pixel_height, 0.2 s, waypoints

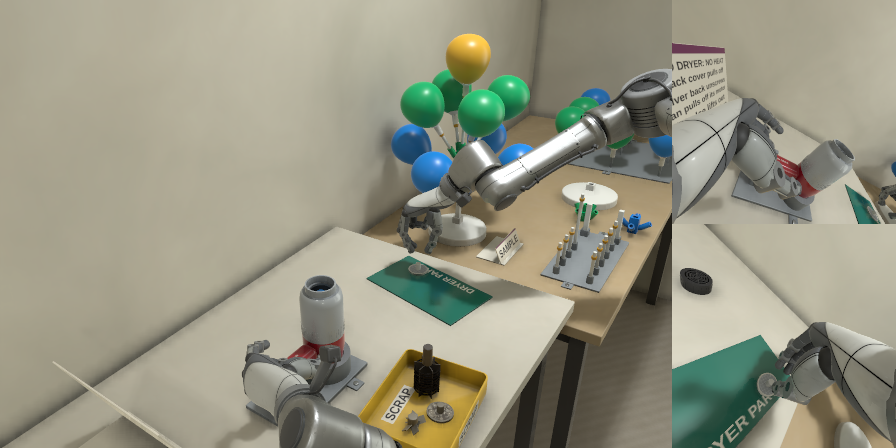R 161 665 1148, 0 100 0, -92 0 40, 19, tips 16 33 134, 26 68 136, 7 68 135, -11 43 72. L -87 583 705, 27 34 90, 96 0 -29, 55, tips 11 -2 134, 16 -100 135, 6 -47 80, -11 -44 71. Base. Camera 735, -2 46 89, 100 4 0

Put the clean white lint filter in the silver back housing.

R420251053500497500500t500500500i500500500m500500500r500500500 L292351151500500500501t500500500i500500500m500500499r500500499 B500500500
